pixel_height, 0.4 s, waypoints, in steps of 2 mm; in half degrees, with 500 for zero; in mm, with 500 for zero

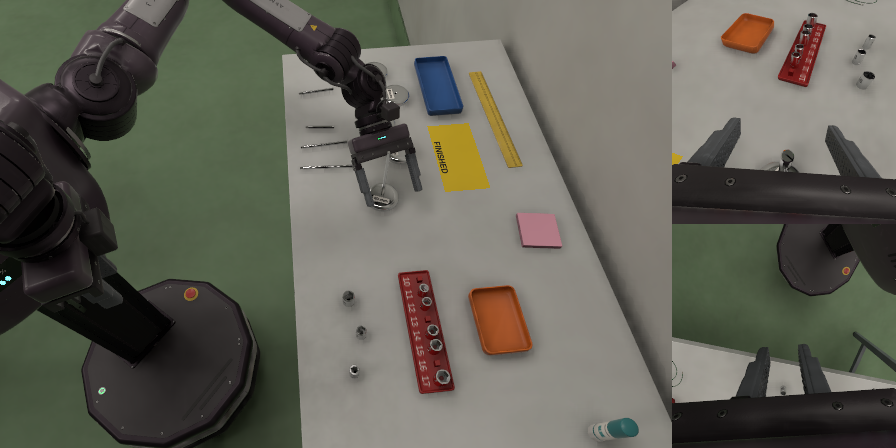R -266 459 192, -1 100 0, -40 0 92, 30. L 106 695 477, 28 60 -75, -94 1 -34, 90. Camera 1623, -1 86 51, 100 1 0

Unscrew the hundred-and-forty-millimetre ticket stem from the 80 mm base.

R105282582 L378179444498498501500
